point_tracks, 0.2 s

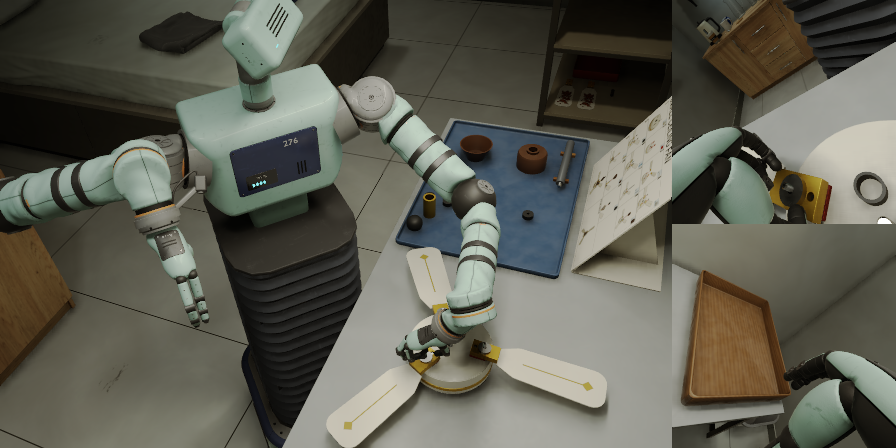R -215 108 963, 10 73 67, 37 60 -71, 81, tips 13 -10 103, 18 89 104, 3 90 105. L 175 264 1254, 20 67 72, 98 -16 -13, 24, tips 13 -14 90, 13 -65 92, 6 -36 62. Base. Camera 1938, -10 -73 -67
0: (171.9, 237.1, 0.882)
1: (186.3, 272.3, 0.999)
2: (200.4, 317.5, 0.927)
3: (0.013, -0.010, 0.103)
4: (0.018, 0.089, 0.104)
5: (0.003, 0.090, 0.105)
10: (417.4, 323.3, 1.167)
11: (434.9, 355.4, 1.251)
12: (412.7, 358.3, 1.257)
13: (0.013, -0.014, 0.090)
14: (0.013, -0.065, 0.092)
15: (0.006, -0.036, 0.062)
base: (0.000, 0.000, 0.000)

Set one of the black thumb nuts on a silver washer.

0: (171.9, 237.0, 0.882)
1: (186.4, 272.3, 0.999)
2: (200.4, 317.4, 0.927)
10: (417.6, 320.7, 1.164)
11: (435.3, 353.1, 1.247)
12: (412.8, 356.1, 1.253)
14: (0.014, -0.066, 0.091)
